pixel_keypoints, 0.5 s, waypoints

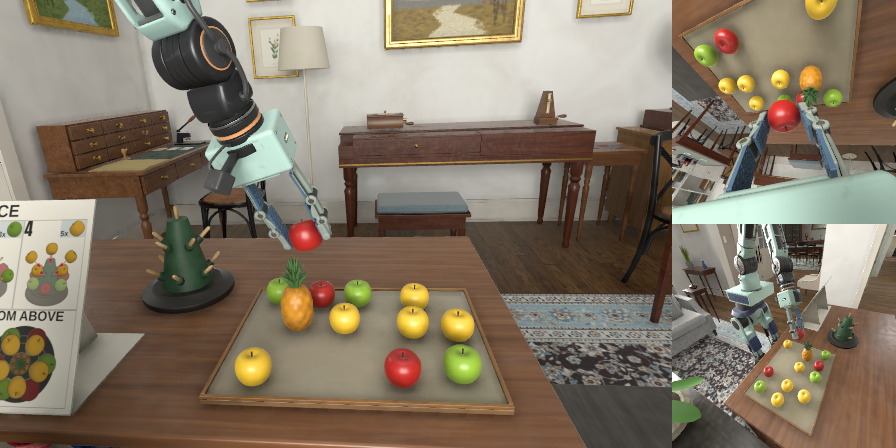R -50 9 629, 37 69 62, -93 25 27, 50. Base. Camera 417, -5 -94 -33

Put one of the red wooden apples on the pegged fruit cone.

R371348645424429631392456592
